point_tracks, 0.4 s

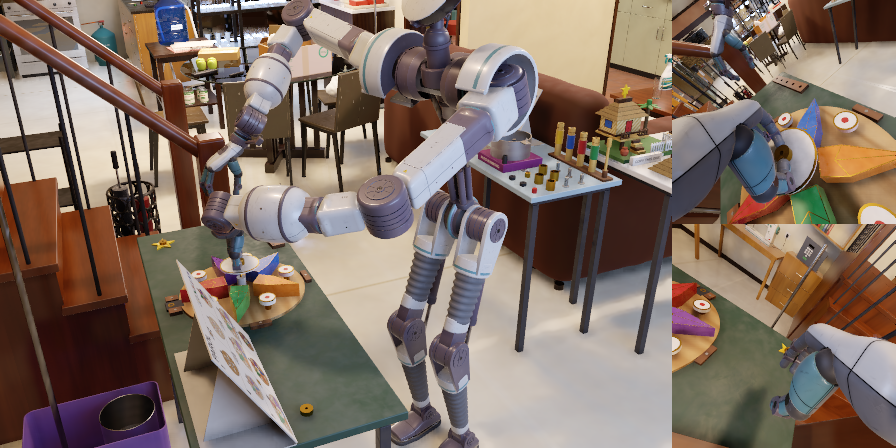R -369 -103 2213, 3 90 43, -93 18 -31, 54, tips 22 21 153, 30 95 155, 5 96 155. L -281 115 1916, 4 90 44, 14 44 -89, 11, tips 24 -35 133, 27 -78 135, 8 -56 79. Camera 1819, -3 -90 -43
0: (219.4, 157.6, 2.161)
1: (234.4, 189.9, 2.224)
2: (212.2, 193.7, 2.201)
3: (0.022, 0.021, 0.153)
4: (0.030, 0.095, 0.155)
5: (0.005, 0.096, 0.155)
10: (232.2, 225.6, 1.863)
11: (236.7, 265.7, 1.902)
12: (236.7, 260.3, 1.930)
13: (0.024, -0.035, 0.133)
14: (0.027, -0.078, 0.135)
15: (0.008, -0.056, 0.079)

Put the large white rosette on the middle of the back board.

0: (219.4, 157.6, 2.161)
1: (234.5, 190.0, 2.224)
2: (212.2, 193.8, 2.201)
5: (0.005, 0.095, 0.155)
10: (233.6, 235.7, 1.877)
11: (238.0, 274.3, 1.922)
12: (238.0, 270.8, 1.939)
13: (0.024, -0.041, 0.131)
14: (0.027, -0.070, 0.132)
15: (0.008, -0.055, 0.080)
